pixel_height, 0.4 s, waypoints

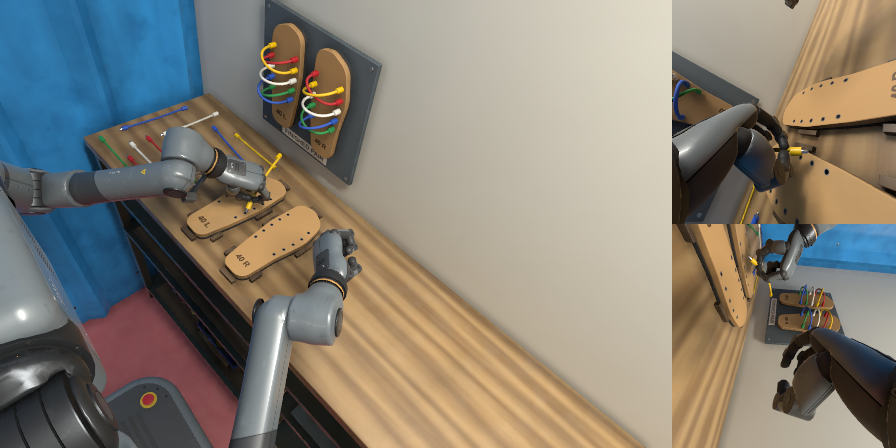R 129 642 485, 67 49 55, -46 -30 83, 8, tips 17 29 107, 25 64 109, 6 44 75, -13 40 67. L -89 724 679, 14 95 28, -98 16 -7, 0, tips 19 -37 108, 24 -51 109, 6 -45 63, -14 -43 56. Base. Camera 779, 12 75 65, 99 -15 0

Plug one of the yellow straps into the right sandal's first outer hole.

R350251137500500500501t500500500i500500500m500500500r500500500 L289210079551539484500t504472481i498524478m500500500r500501501 B500500499
